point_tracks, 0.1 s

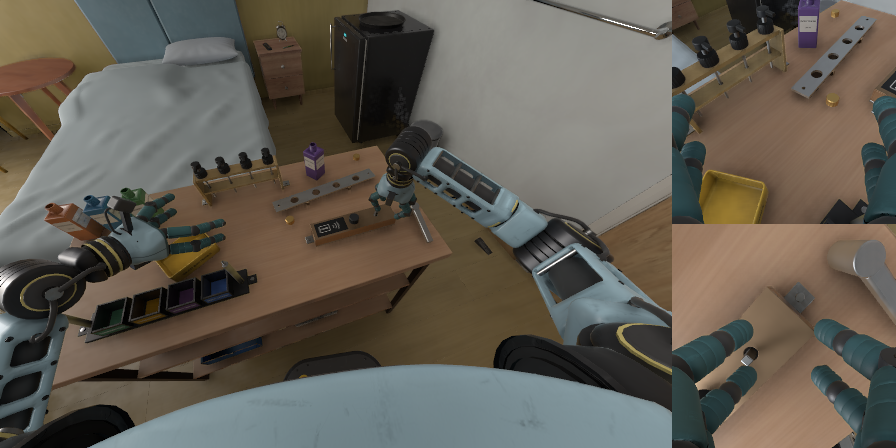R 152 -49 629, 7 41 91, 88 40 -24, 39, tips 19 -28 131, 19 28 131, -19 28 131, -19 -28 131. L -298 -13 468, 36 -42 83, 89 41 -18, 112, tips 19 66 131, 19 -66 131, -19 -66 131, -19 66 131. Base. Camera 568, 0 -57 -82
0: (397.3, 180.7, 0.519)
1: (379.4, 201.5, 0.636)
2: (399.3, 209.5, 0.621)
3: (0.019, -0.028, 0.131)
4: (0.019, 0.028, 0.131)
5: (-0.019, 0.028, 0.131)
6: (-0.019, -0.028, 0.131)
10: (127.0, 246.2, 0.368)
11: (217.4, 230.1, 0.456)
12: (168.2, 204.5, 0.479)
13: (0.019, 0.066, 0.131)
14: (0.019, -0.066, 0.131)
15: (-0.019, -0.066, 0.131)
16: (-0.019, 0.066, 0.131)
base: (0.000, 0.000, 0.000)

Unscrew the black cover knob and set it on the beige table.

0: (370.7, 178.6, 0.519)
1: (361.4, 201.0, 0.635)
2: (374.6, 215.2, 0.608)
10: (126.9, 246.3, 0.368)
11: (217.4, 230.2, 0.455)
12: (168.2, 204.5, 0.479)
